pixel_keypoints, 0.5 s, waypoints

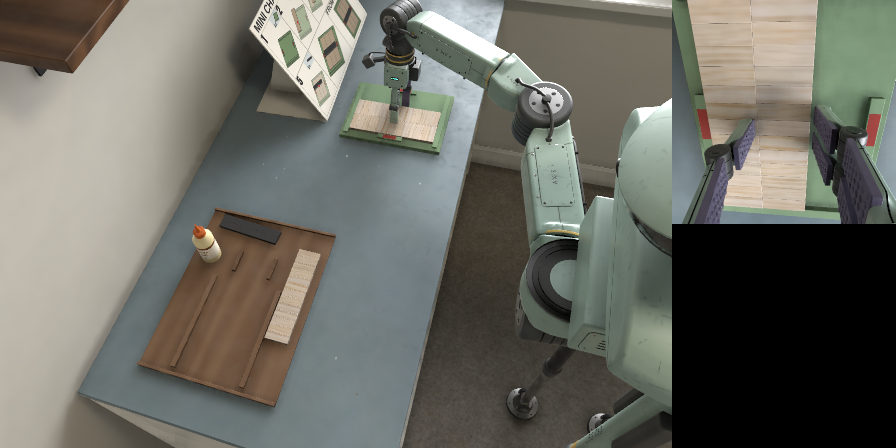R 150 -283 1344, 6 60 80, 31 -77 55, 54. Base. Camera 1031, -8 -53 -84

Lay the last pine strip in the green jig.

R558264479553342479560309483 B499500500
